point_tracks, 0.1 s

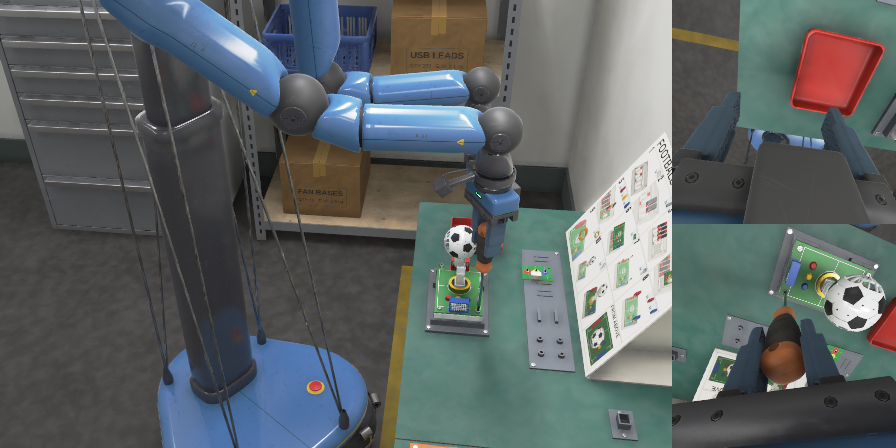R 262 32 1349, 3 80 60, -36 -55 75, 33. L 295 -95 1668, 3 80 60, -14 60 -79, 82. Base. Camera 1045, -3 -80 -60
0: (491.8, 184.5, 1.277)
1: (493.0, 250.4, 1.329)
2: (477.6, 232.9, 1.369)
10: (476.1, 130.5, 1.596)
11: (471.8, 192.4, 1.628)
12: (471.9, 166.1, 1.708)
base: (0.000, 0.000, 0.000)

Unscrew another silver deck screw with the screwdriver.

0: (491.2, 186.8, 1.281)
1: (490.0, 246.0, 1.347)
2: (480.0, 241.7, 1.358)
10: (476.6, 130.7, 1.596)
11: (472.2, 192.7, 1.627)
12: (472.3, 166.4, 1.708)
